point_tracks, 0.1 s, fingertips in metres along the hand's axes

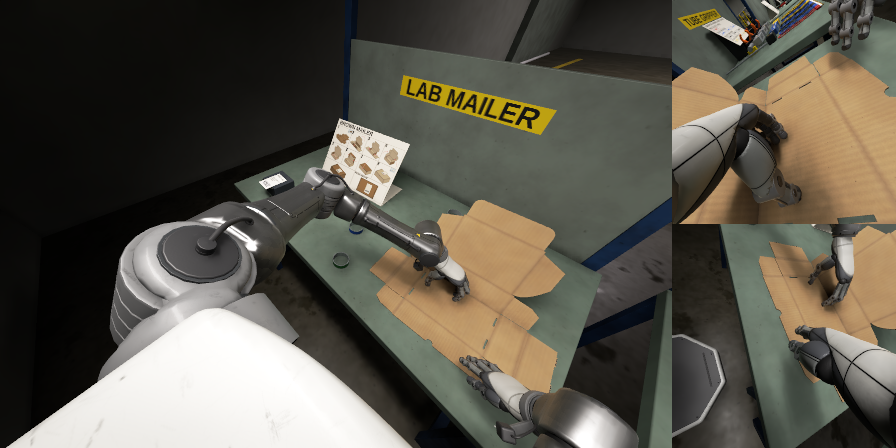R 325 417 490, -4 90 43, 10 -43 90, 39, tips 30 105 101, 29 155 105, 5 166 110, -19 156 105. L 359 225 759, 1 70 71, -88 -34 34, 74, tips 11 -5 133, 25 -95 135, 6 -95 134, -12 -97 131. Base. Camera 1567, 0 -70 -71
0: (503.5, 380.8, 0.438)
1: (490.5, 430.7, 0.463)
2: (477.1, 398.3, 0.517)
3 thumb: (0.030, 0.105, 0.101)
4 index: (0.029, 0.155, 0.105)
5 middle: (0.005, 0.166, 0.110)
6 ring: (-0.019, 0.156, 0.105)
10: (453.9, 269.9, 0.673)
11: (426.7, 283.4, 0.775)
12: (455.6, 295.5, 0.743)
13 thumb: (0.011, -0.005, 0.133)
14 index: (0.025, -0.095, 0.135)
15 middle: (0.006, -0.095, 0.134)
16 ring: (-0.012, -0.097, 0.131)
base: (0.000, 0.000, 0.000)

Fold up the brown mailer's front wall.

0: (474.3, 366.2, 0.459)
1: (461.5, 416.1, 0.480)
2: (453.2, 387.3, 0.534)
3 thumb: (0.031, 0.105, 0.101)
10: (451.0, 272.3, 0.685)
11: (424.4, 285.3, 0.787)
12: (452.5, 297.4, 0.755)
13 thumb: (0.011, -0.006, 0.134)
14 index: (0.024, -0.096, 0.135)
15 middle: (0.006, -0.096, 0.135)
